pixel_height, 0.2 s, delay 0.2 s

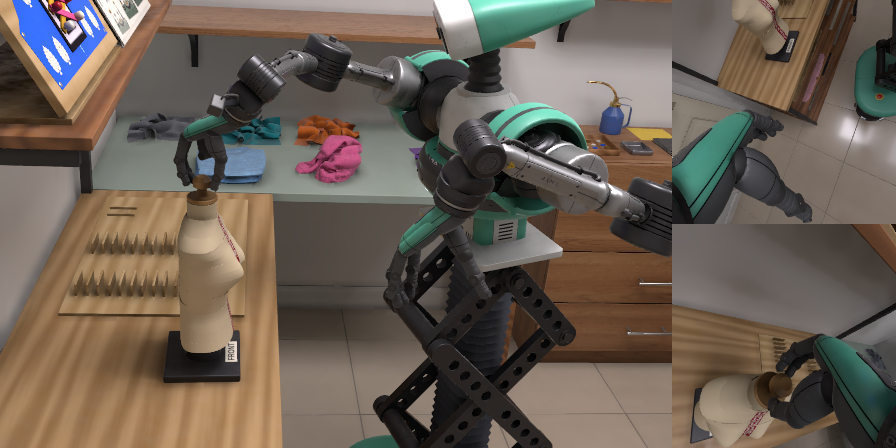R -201 542 1355, -1 100 -1, -89 -1 46, 36, tips 15 22 124, 24 73 126, 6 73 125, -10 42 56, -22 42 51. L 181 548 1009, 31 93 -18, 80 -36 -48, 96, tips 15 12 123, 21 -106 124, 4 -106 125, -13 -107 122, -28 -104 102. Base. Camera 910, 2 41 91, 100 -6 0

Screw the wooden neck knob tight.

R201179369500451500502t500499500i500500500m500501500r500499506l500498507 L443291362 B500500500
